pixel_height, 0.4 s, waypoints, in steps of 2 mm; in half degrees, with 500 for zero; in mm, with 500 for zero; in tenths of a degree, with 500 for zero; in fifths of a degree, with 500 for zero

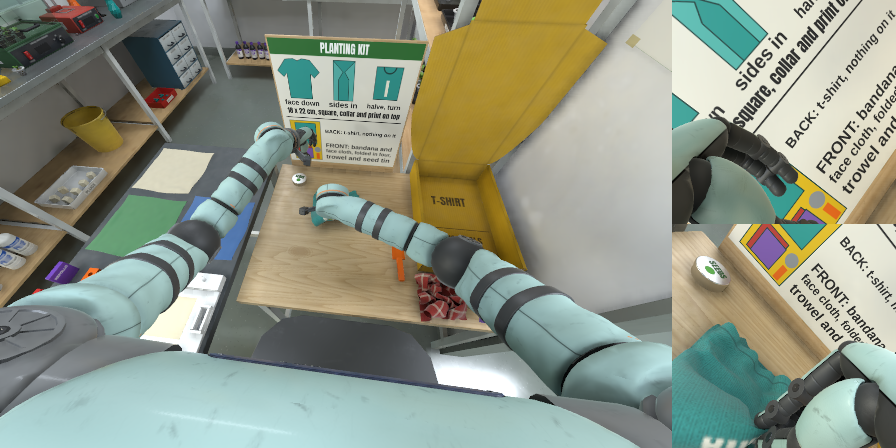R -10 597 444, 0 100 5, 12 -5 99, 0, tips 10 29 105, 20 37 104, 4 42 105. L -84 491 603, 13 94 32, -34 34 -87, 30, tips 13 -18 104, 17 -61 105, 3 -61 105. Base. Head 7 55. Camera 1479, 0 84 54, 100 0 0

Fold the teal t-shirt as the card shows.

R332218426501500500500t504520493i496494497m499496498 L309148494500500500501t500500500i500500500m500501500
